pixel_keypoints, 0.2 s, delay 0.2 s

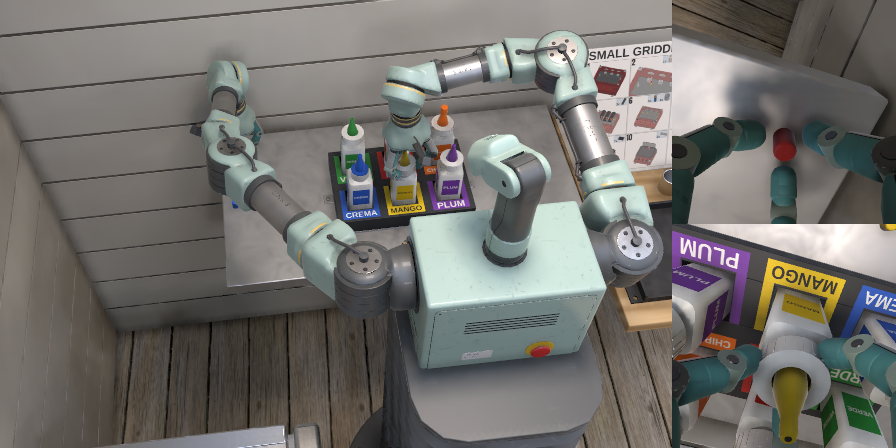R 147 -129 1735, 8 52 85, -99 -8 14, 40, tips 0 -24 145, 28 16 146, -24 15 145. L -224 -174 1948, 1 54 84, -82 -48 32, 28, tips 0 22 147, 19 -11 147, -19 -11 147. Base. Camera 1497, -2 -58 -81

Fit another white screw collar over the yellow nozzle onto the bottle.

R570355501584405504553411499t500498500i503501500m497501500 L398338500395380501413396499t500500500i500500500m500500500 B500500500
